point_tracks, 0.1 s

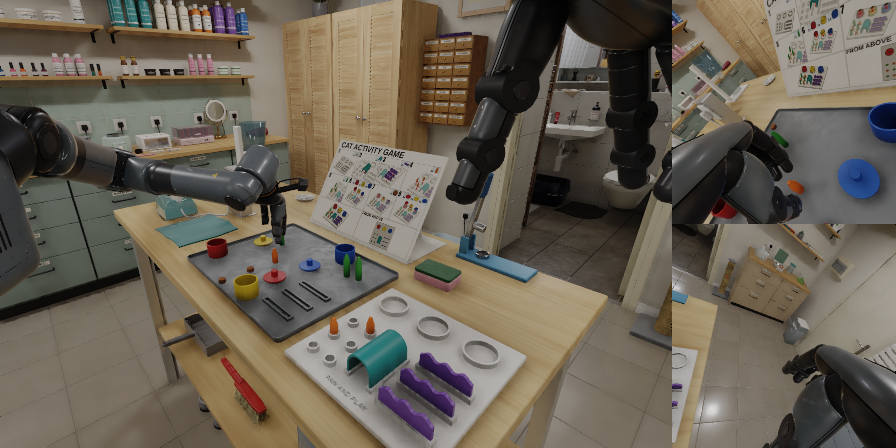R 133 -27 208, 1 93 37, 99 -6 11, 96, tips 17 -13 122, 29 106 123, 6 107 125, -18 107 121. L -144 24 893, 2 93 38, 7 38 -92, 27, tips 17 -25 124, 25 -68 125, 6 -69 125, -13 -40 67. Camera 1319, -1 -93 -38
0: (622.0, -79.4, 0.163)
1: (468.5, 180.8, 0.202)
2: (652.1, 172.2, 0.214)
3: (0.017, -0.013, 0.122)
4: (0.029, 0.106, 0.123)
5: (0.006, 0.107, 0.125)
6: (-0.018, 0.107, 0.121)
10: (273.6, 186.4, 0.847)
11: (276.9, 236.5, 0.871)
12: (278.4, 229.0, 0.914)
13: (0.017, -0.025, 0.124)
14: (0.025, -0.068, 0.125)
15: (0.006, -0.069, 0.125)
16: (-0.013, -0.040, 0.067)

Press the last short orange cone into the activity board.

0: (622.4, -79.3, 0.163)
1: (468.9, 181.1, 0.202)
2: (652.8, 172.3, 0.214)
10: (267.8, 188.3, 0.873)
11: (271.6, 236.9, 0.897)
12: (271.6, 229.7, 0.939)
